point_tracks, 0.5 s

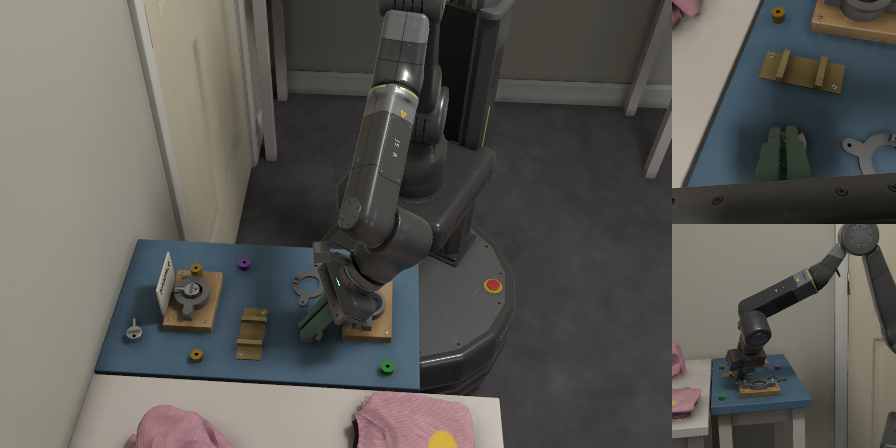R -44 164 1208, -61 65 45, -26 -70 66, 4. Base. Camera 1792, 0 -69 -72
0: (354.7, 279.5, 1.155)
1: (309.4, 332.0, 1.200)
2: (305.9, 320.1, 1.216)
base: (0.000, 0.000, 0.000)

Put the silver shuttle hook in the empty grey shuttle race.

0: (357.0, 266.3, 1.155)
1: (310.4, 322.5, 1.189)
2: (305.8, 313.1, 1.202)
